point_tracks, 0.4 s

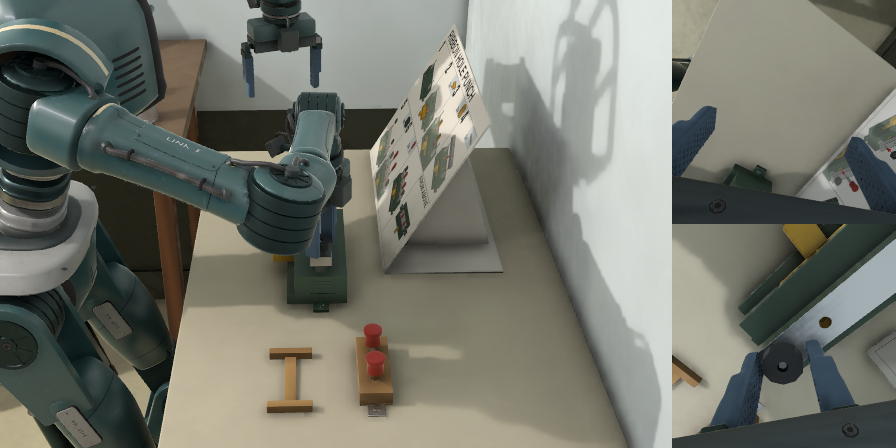R -23 27 1447, 0 85 52, 45 -46 76, 38. L -94 -247 1719, -1 86 52, 93 -19 32, 110. Base. Camera 1673, 0 -85 -52
0: (318.5, 169.9, 1.385)
1: (310.3, 250.2, 1.425)
2: (328.3, 231.7, 1.469)
10: (280.3, 18.3, 1.657)
11: (315.9, 78.5, 1.740)
12: (246.8, 88.8, 1.698)
base: (0.000, 0.000, 0.000)

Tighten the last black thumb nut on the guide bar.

0: (318.6, 169.9, 1.385)
1: (327.3, 250.3, 1.425)
2: (311.8, 231.5, 1.469)
10: (280.3, 18.3, 1.657)
11: (315.9, 78.5, 1.740)
12: (246.9, 88.8, 1.698)
